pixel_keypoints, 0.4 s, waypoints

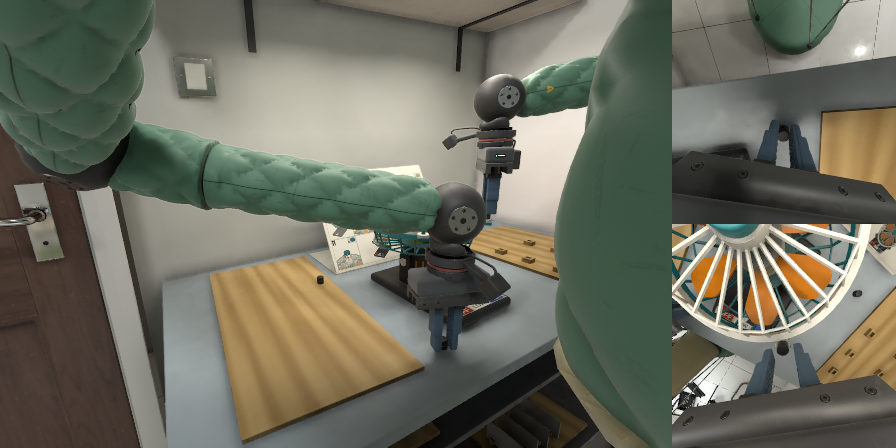R 319 -37 657, 4 96 26, 25 -26 93, 27. L 172 186 503, 3 96 26, -99 6 -12, 15. Base. Camera 1139, -3 -96 -26

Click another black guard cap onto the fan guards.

R646361592645446585639441589 L611487479600598485612598476 B500500500
